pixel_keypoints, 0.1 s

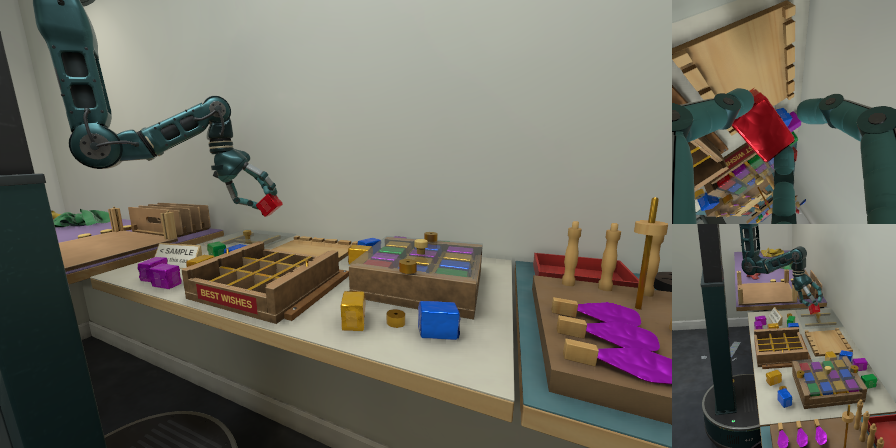R -195 -80 861, 66 64 39, 66 -74 11, 46, tips 0 -36 152, 18 10 148, -32 18 152. Base. Camera 261, -4 -98 -21

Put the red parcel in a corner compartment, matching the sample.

R406406464434464459447444440t500511497i499500500m514492495 B500500500
